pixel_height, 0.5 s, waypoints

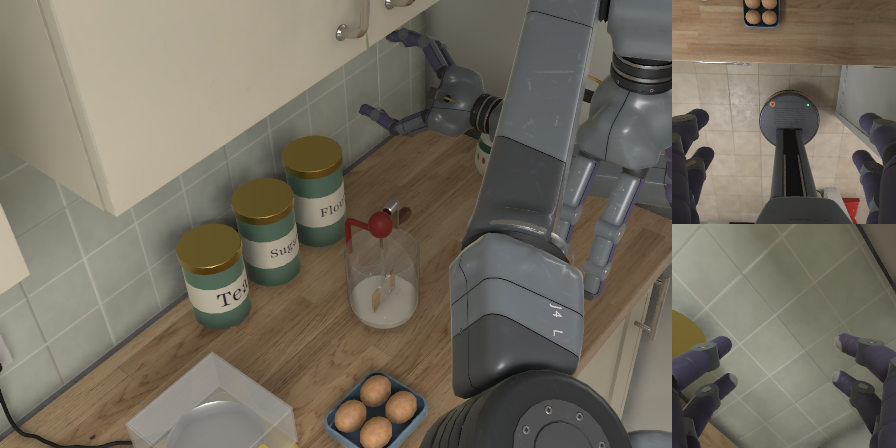R 32 797 1265, -78 -1 63, 39 -79 47, 106, tips 22 -63 175, 22 62 175, -22 63 176, -22 -62 176. L 245 621 678, 0 100 0, 66 0 75, 151, tips 22 88 176, 22 -88 176, -22 -88 176, -22 88 176. Camera 1093, -5 66 75, 100 7 0

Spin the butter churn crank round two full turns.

R357081324547465475501t500500500i500500500m500501500r500500500 L615224473
